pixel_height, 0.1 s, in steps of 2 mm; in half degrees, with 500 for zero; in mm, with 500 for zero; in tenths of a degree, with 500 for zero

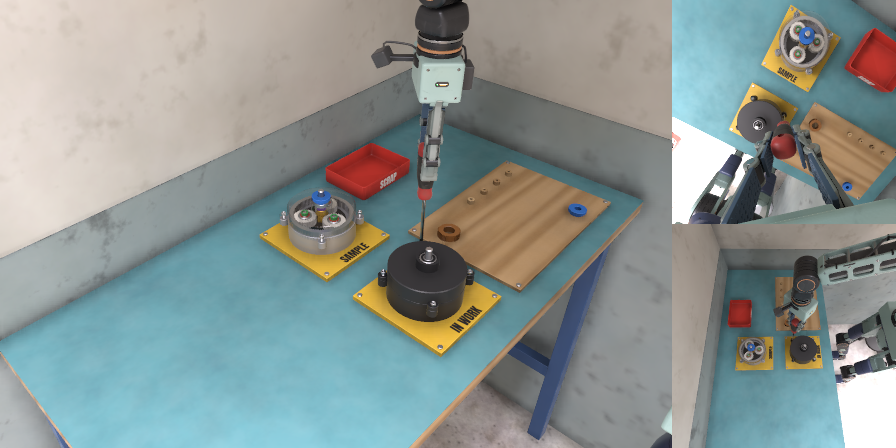R 143 491 816, 0 100 0, -1 0 100, 31. Base. Camera 1583, -1 60 80, 100 1 0

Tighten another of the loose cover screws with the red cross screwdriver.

R426161545500557500469 B500500500
